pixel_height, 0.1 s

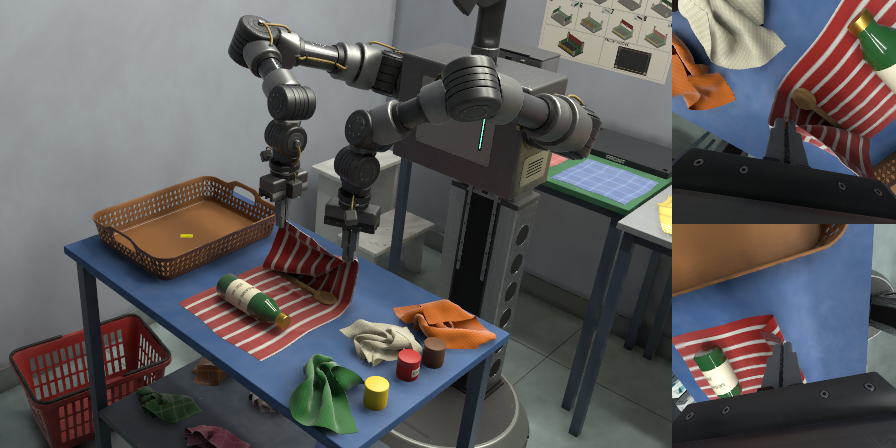R -70 823 1563, 0 100 -1, 68 1 73, 2. L 84 823 1426, 0 100 0, -95 0 32, 4. Base. Camera 947, 3 47 88, 100 -7 0

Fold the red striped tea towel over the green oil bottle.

R289216126500500500498 L355250126500500500496 B500500500
